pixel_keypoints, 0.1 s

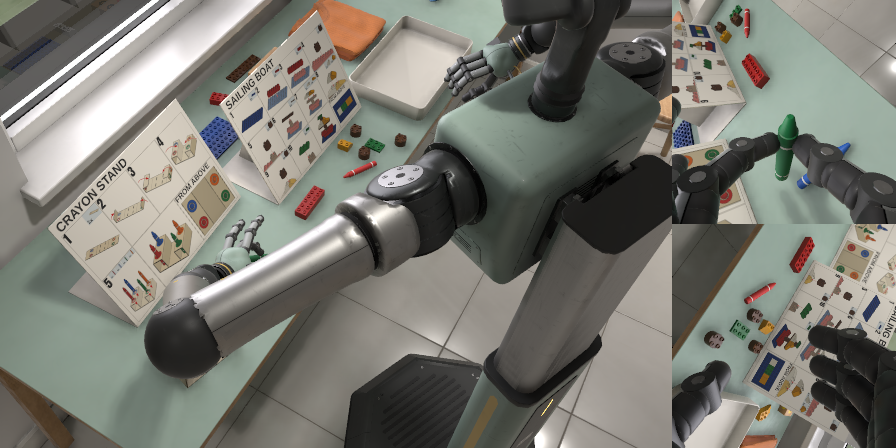R 290 -318 1606, -77 49 41, -57 -25 -78, 56, tips 0 -48 145, 23 26 146, 0 26 147, -23 27 147. L -157 71 1418, 37 -19 91, 27 96 10, 8, tips 0 15 145, 23 -78 145, 0 -10 146, -23 -79 145. Base. Camera 1336, 3 -61 -79

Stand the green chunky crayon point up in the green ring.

R666252500627305498616288502i500500499m500500500r500500500 L382594483415571482410559484t500494498i500499500m500510496r500500500 B500500500
